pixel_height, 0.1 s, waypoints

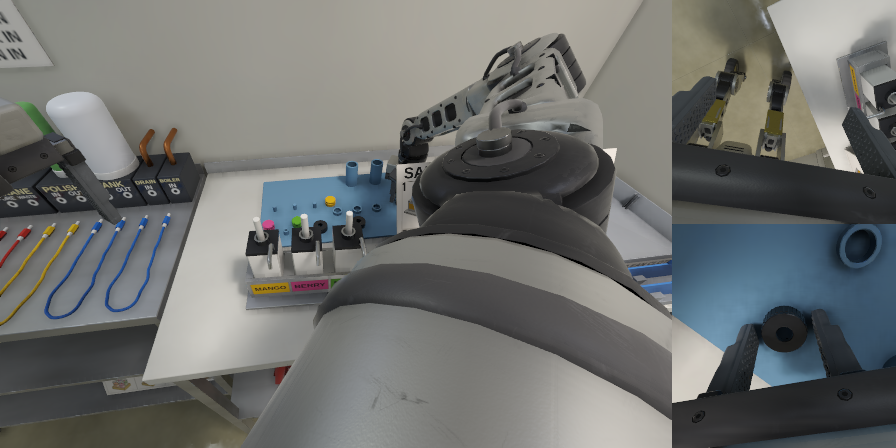R 188 513 595, 1 100 0, -92 0 38, 48. L -272 201 162, 0 100 0, 49 0 87, 110. Base. Head -61 46. Camera 536, 0 72 70, 100 0 0

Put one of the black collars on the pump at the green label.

R402199023499500500460 L041250335 B500500500 E504499
